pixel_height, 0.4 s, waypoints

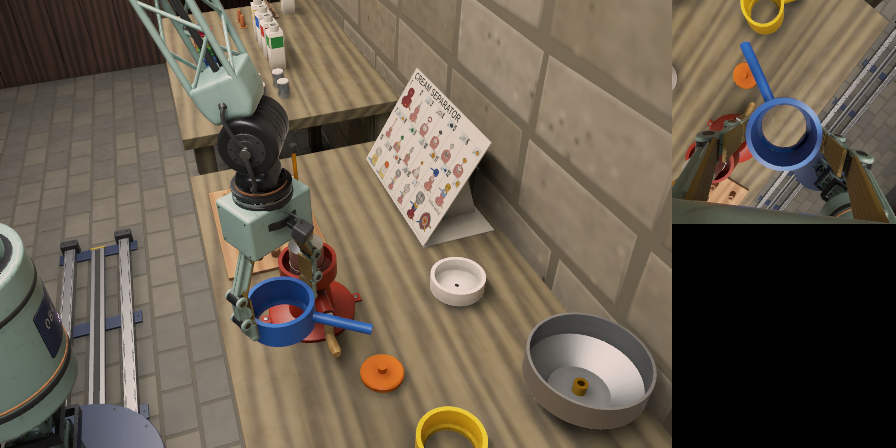R -128 759 726, 0 100 -1, -72 0 -70, 118. Camera 974, -3 62 78, 100 4 0

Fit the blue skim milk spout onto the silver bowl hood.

R283275249501436501497
